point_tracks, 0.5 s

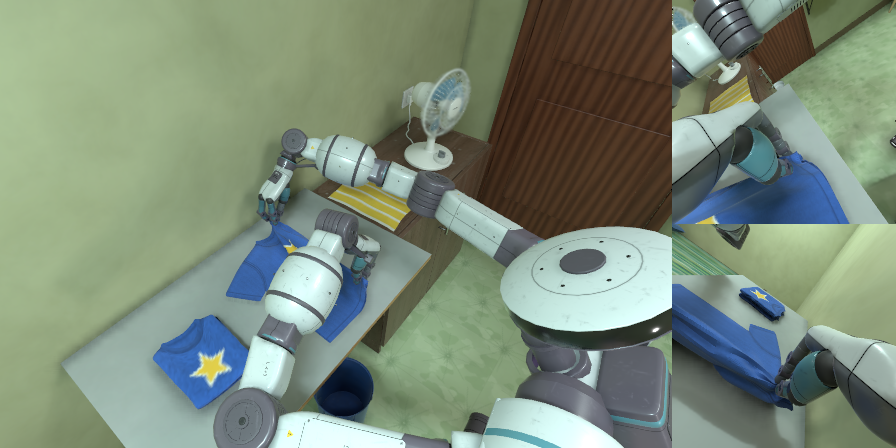R -200 -18 1303, -10 81 59, -61 42 -67, 0, tips 21 48 153, 30 63 155, 5 60 153. L 70 148 1138, -9 80 59, -62 42 -66, 0, tips 21 -44 154, 30 -64 155, 5 -63 155. Camera 970, 0 -73 -69
0: (273.8, 185.7, 1.233)
1: (275.7, 216.1, 1.310)
2: (271.3, 218.6, 1.296)
3: (0.021, 0.048, 0.153)
4: (0.030, 0.063, 0.155)
5: (0.005, 0.060, 0.153)
10: (365.4, 242.4, 1.067)
11: (357.6, 276.7, 1.132)
12: (361.7, 273.2, 1.145)
13: (0.021, -0.044, 0.154)
14: (0.030, -0.064, 0.155)
15: (0.005, -0.063, 0.155)

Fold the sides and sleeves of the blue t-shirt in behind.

0: (286.3, 185.3, 1.285)
1: (285.3, 216.1, 1.354)
2: (281.2, 218.1, 1.340)
3: (0.025, 0.080, 0.139)
4: (0.028, 0.041, 0.144)
5: (0.007, 0.053, 0.148)
10: (376.0, 239.2, 1.117)
11: (365.8, 273.8, 1.174)
12: (369.6, 270.9, 1.188)
13: (0.025, -0.079, 0.140)
14: (0.029, -0.039, 0.144)
15: (0.007, -0.052, 0.149)
